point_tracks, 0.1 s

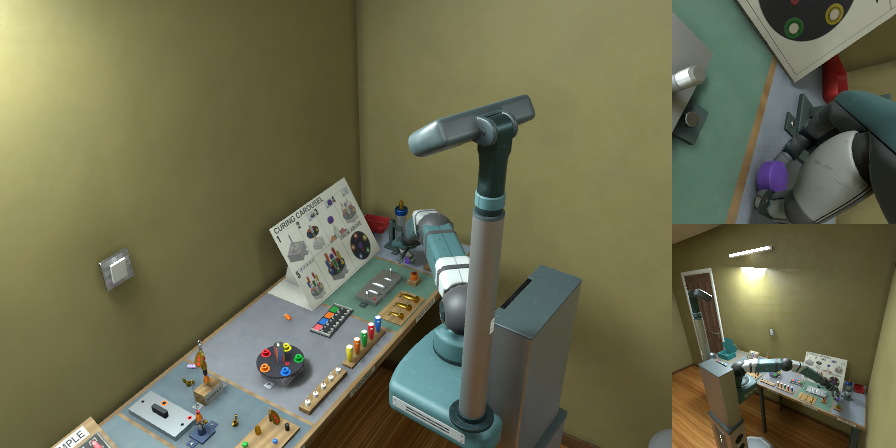R 257 125 2320, 39 65 65, -55 -40 73, 13, tips 15 27 124, 15 66 125, 7 43 70. Base. Camera 1317, -4 -86 -51
0: (396.2, 236.8, 2.241)
1: (410.5, 260.3, 2.308)
2: (404.5, 256.2, 2.332)
3: (0.015, 0.027, 0.124)
4: (0.015, 0.066, 0.125)
5: (0.007, 0.043, 0.070)
base: (0.000, 0.000, 0.000)

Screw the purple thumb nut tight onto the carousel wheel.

0: (396.3, 231.4, 2.230)
1: (409.4, 254.3, 2.302)
2: (405.7, 251.9, 2.316)
3: (0.016, 0.039, 0.121)
4: (0.017, 0.054, 0.122)
5: (0.007, 0.043, 0.067)
